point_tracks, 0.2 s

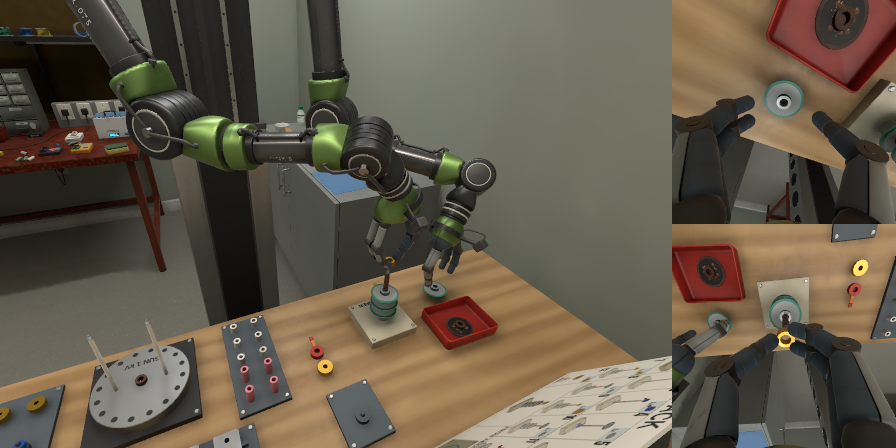R 107 64 645, -3 86 51, -91 19 -37, 10, tips 0 -14 145, 12 13 146, -12 13 147. L 243 117 788, -3 86 51, -72 34 -61, 63, tips 0 40 145, 12 -40 147, -12 -40 147. Base. Camera 561, 3 -86 -51
0: (397.5, 200.9, 0.584)
1: (396.4, 254.2, 0.651)
2: (383.3, 257.8, 0.639)
3: (0.000, -0.014, 0.145)
4: (0.012, 0.013, 0.146)
5: (-0.012, 0.013, 0.147)
10: (447.3, 229.4, 0.726)
11: (427.6, 279.9, 0.762)
12: (446.0, 264.8, 0.813)
13: (0.000, 0.040, 0.145)
14: (0.012, -0.040, 0.147)
15: (-0.012, -0.040, 0.147)
base: (0.000, 0.000, 0.000)

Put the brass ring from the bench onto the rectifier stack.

0: (396.9, 203.4, 0.586)
1: (393.7, 256.9, 0.651)
2: (385.1, 259.2, 0.643)
3: (0.000, -0.007, 0.142)
4: (0.012, 0.006, 0.144)
5: (-0.012, 0.007, 0.145)
10: (447.3, 229.4, 0.726)
11: (427.5, 279.9, 0.762)
12: (446.1, 264.8, 0.813)
13: (0.000, 0.041, 0.145)
14: (0.012, -0.041, 0.147)
